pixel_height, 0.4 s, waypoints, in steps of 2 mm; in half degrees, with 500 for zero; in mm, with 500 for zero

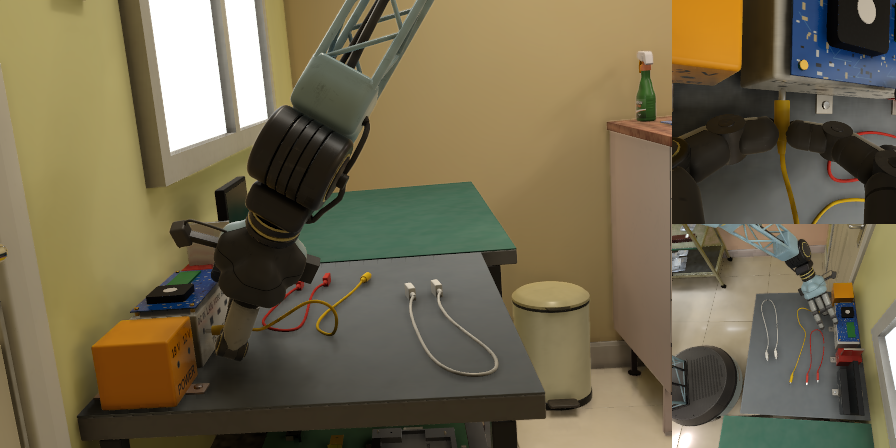R -159 288 838, -42 78 47, 10 -47 88, 4, tips 0 -16 158, 30 94 176, 0 11 159, -30 95 176. Camera 1126, -2 20 98, 100 10 0

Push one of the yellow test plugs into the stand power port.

R223329419500500500496t500514493i500500500m500479487r500500500
